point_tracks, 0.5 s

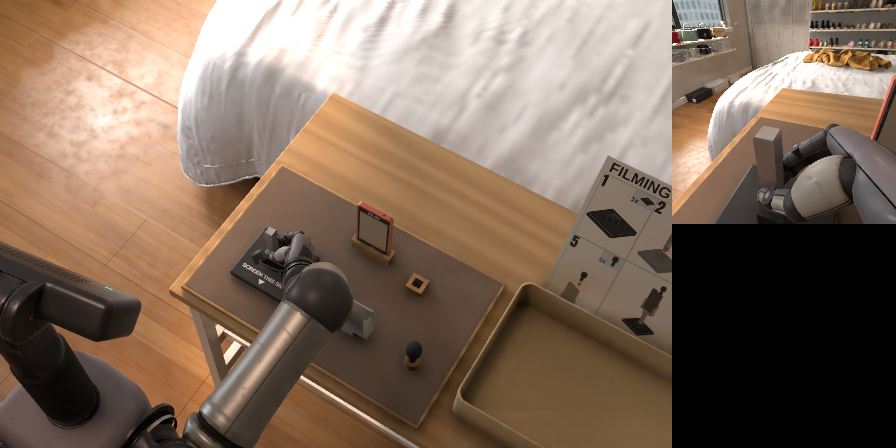R -113 42 1648, -62 0 78, 57 -68 46, 11, tips 12 25 105, 16 48 106, 4 49 106, -10 42 103. Base. Camera 1513, 0 -53 -85
0: (313.1, 247.0, 1.554)
1: (268.6, 251.6, 1.640)
2: (278.9, 240.0, 1.655)
3: (0.012, 0.025, 0.105)
4: (0.016, 0.048, 0.106)
5: (0.004, 0.049, 0.106)
6: (-0.010, 0.042, 0.103)
base: (0.000, 0.000, 0.000)

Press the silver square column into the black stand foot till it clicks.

0: (312.9, 246.7, 1.554)
1: (263.3, 257.5, 1.633)
2: (283.8, 234.4, 1.662)
3: (0.010, 0.002, 0.104)
4: (0.018, 0.081, 0.103)
5: (0.003, 0.073, 0.105)
6: (-0.012, 0.061, 0.105)
